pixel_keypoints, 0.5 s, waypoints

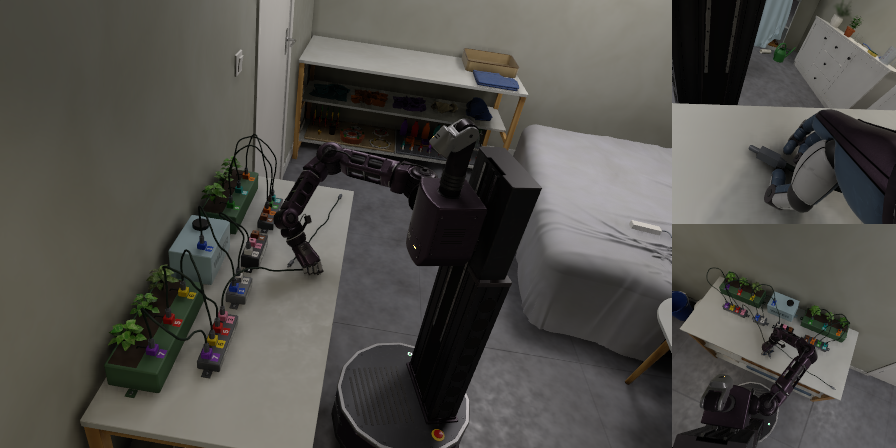R -74 153 1657, 7 72 69, 64 50 -58, 11, tips 14 23 91, 14 56 92, 5 36 62, -8 33 55, -18 33 50. Base. Camera 1075, 12 -82 -57

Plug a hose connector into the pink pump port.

R473530500475565498479571502t500499500i502491500m500500500r500500500l500500500 B500500500
